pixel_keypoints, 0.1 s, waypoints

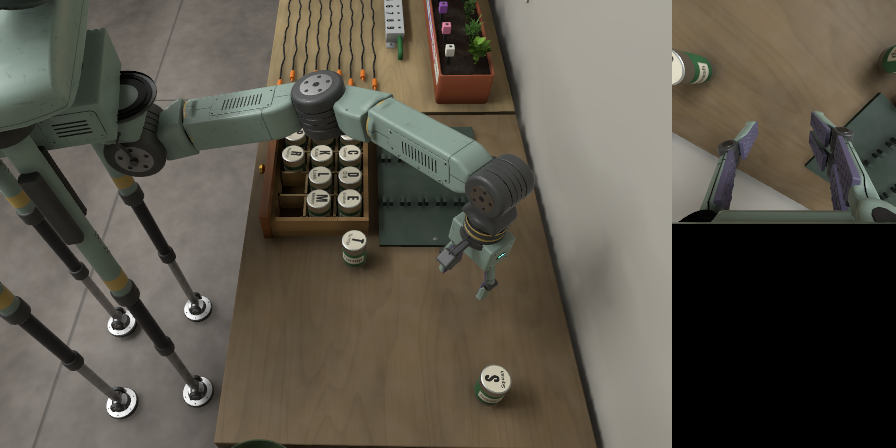R 227 90 927, 2 58 82, -59 -65 48, 66. Base. Camera 930, -3 -58 -82

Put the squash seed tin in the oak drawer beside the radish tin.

R649524494652610493620555496 B500500500
